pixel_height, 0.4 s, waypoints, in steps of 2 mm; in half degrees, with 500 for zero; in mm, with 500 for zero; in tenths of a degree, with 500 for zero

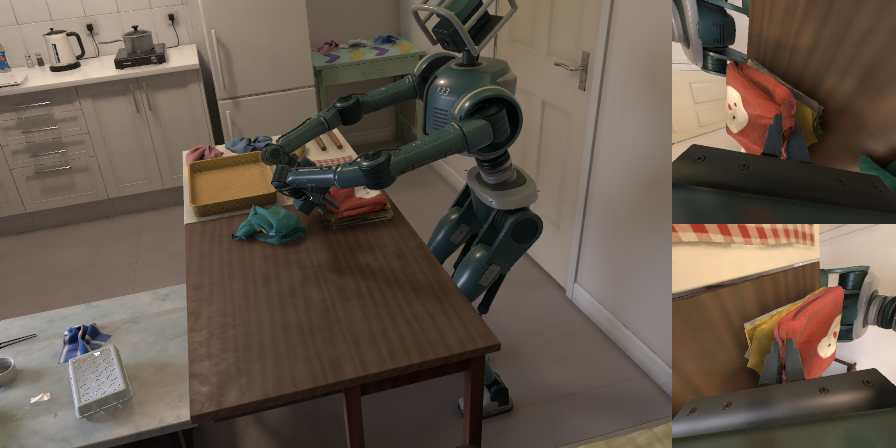R -106 812 1714, 72 69 2, 67 -71 20, 6. L -77 814 1597, 62 70 36, -68 70 -20, 8. Base. Camera 1656, -4 48 88, 100 9 0

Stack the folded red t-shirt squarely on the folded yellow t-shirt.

R322191423500500502494 L331207422499500502498 B500500500
